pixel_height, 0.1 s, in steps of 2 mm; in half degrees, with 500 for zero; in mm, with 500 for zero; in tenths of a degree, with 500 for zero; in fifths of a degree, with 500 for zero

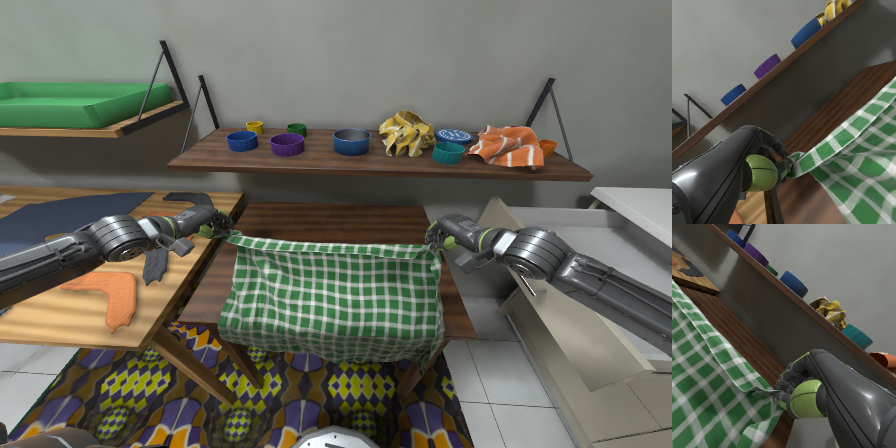R 248 405 401, -12 92 37, -29 -39 87, 0, tips 17 43 124, 22 56 125, 6 52 126, -13 49 122, -28 50 109. L -300 406 437, 14 92 37, -29 39 -87, 0, tips 21 -57 119, 20 -71 125, 4 -43 122, -13 -54 121, -28 -56 109. Base. Head 10 40. Camera 1342, 0 64 76, 100 0 0

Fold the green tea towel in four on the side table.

R427240458506501502500t503532483i498484493m500489495l500500500 L230231458506499498500t497484490i500517496m501502498 B500500500 E501500
